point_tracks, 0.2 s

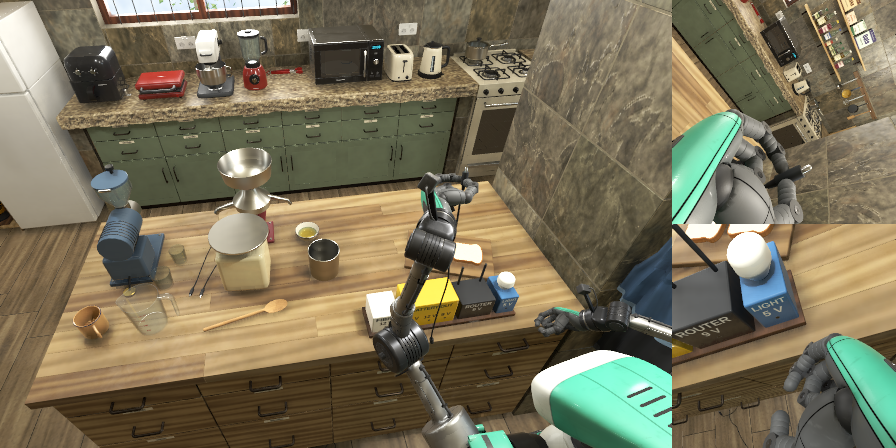R 607 320 1195, -76 57 31, 21 -22 95, 10, tips 17 29 106, 17 65 108, 7 44 74, -10 40 66, -21 39 59. L 254 -84 763, 84 -40 37, 51 33 -80, 1, tips 19 -35 106, 20 -56 107, 6 -46 63, -10 -44 56, -23 -42 51. Base. Camera 1170, -1 -74 -67
0: (572.5, 308.4, 1.158)
1: (536.5, 330.9, 1.180)
2: (533.8, 326.1, 1.209)
3: (0.017, 0.029, 0.106)
4: (0.017, 0.065, 0.108)
5: (0.007, 0.044, 0.074)
6: (-0.010, 0.040, 0.066)
7: (-0.021, 0.039, 0.059)
10: (419.0, 203.2, 0.718)
11: (470.3, 180.9, 0.754)
12: (462.0, 178.4, 0.771)
13: (0.019, -0.035, 0.106)
14: (0.020, -0.056, 0.107)
15: (0.006, -0.046, 0.063)
16: (-0.010, -0.044, 0.056)
17: (-0.023, -0.042, 0.051)
base: (0.000, 0.000, 0.000)

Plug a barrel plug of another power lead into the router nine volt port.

0: (572.6, 308.4, 1.158)
1: (536.6, 330.9, 1.180)
2: (533.9, 326.1, 1.209)
3: (0.017, 0.029, 0.107)
10: (419.1, 203.3, 0.718)
11: (470.2, 180.9, 0.755)
12: (462.2, 178.5, 0.771)
13: (0.020, -0.044, 0.102)
14: (0.021, -0.047, 0.102)
